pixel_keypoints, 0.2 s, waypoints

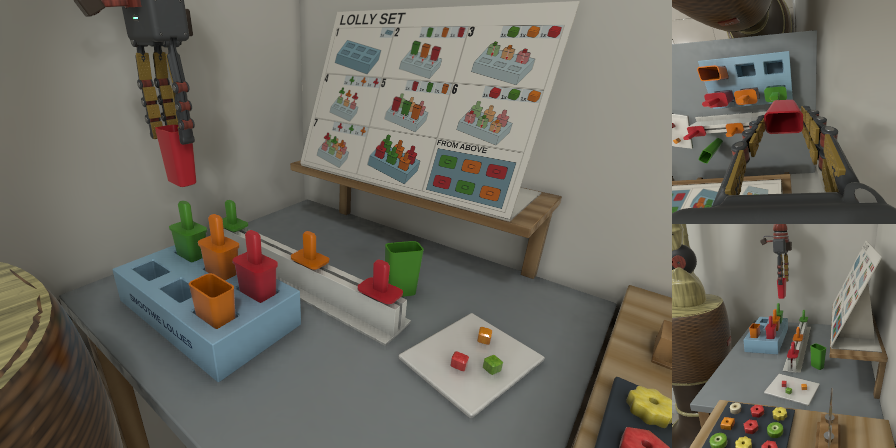R -251 -150 619, 1 90 43, -73 -29 61, 57. Camera 394, 1 -91 -42

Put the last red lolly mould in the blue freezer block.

R293237425323378429300366429
